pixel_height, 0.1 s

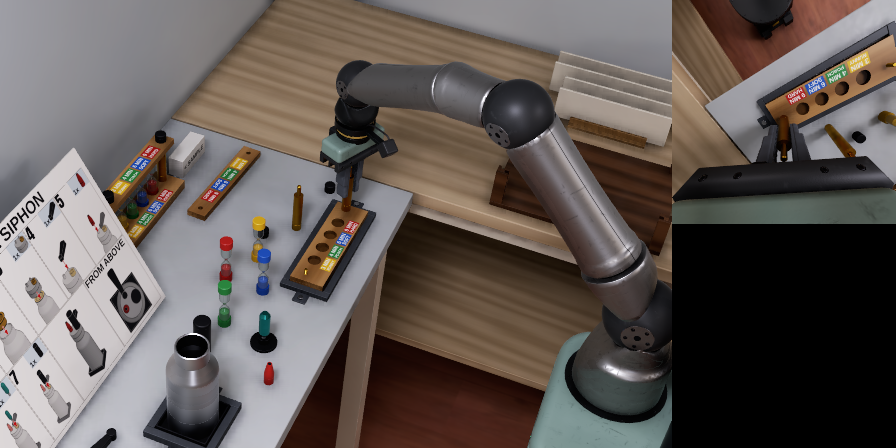R 118 1281 1533, 0 100 0, -72 0 -69, 16. Camera 1354, 5 67 74, 100 -8 0

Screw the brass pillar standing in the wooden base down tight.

R347186073500499500511
